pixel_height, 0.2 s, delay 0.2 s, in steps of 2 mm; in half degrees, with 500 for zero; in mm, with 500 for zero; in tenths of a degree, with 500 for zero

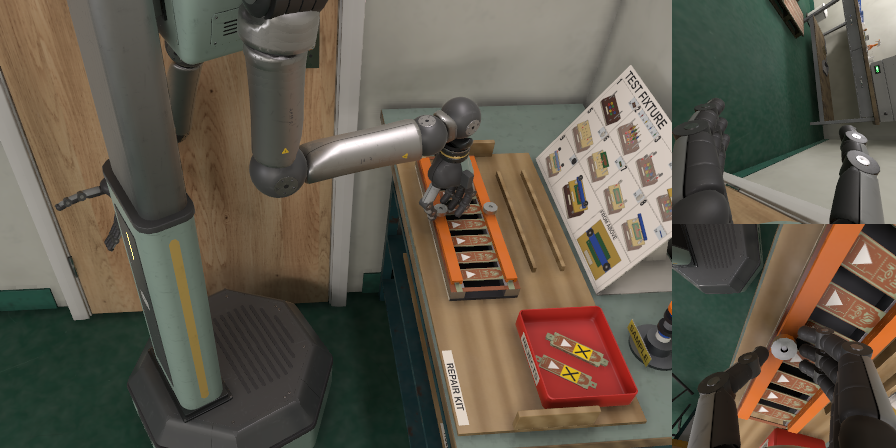R 253 994 1028, 0 100 -1, 82 1 57, 35, tips 0 -27 145, 23 25 146, 0 26 147, -23 25 147. L -564 1190 1151, -64 47 -61, -63 -77 7, 126, tips 0 76 145, 23 -74 147, 0 -74 147, -23 -74 147. Base. Camera 1845, 2 71 70, 100 -3 0

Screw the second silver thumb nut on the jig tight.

R443206426501392502499t500500500i500500500m500500500r500500500 L087223328 B500500500
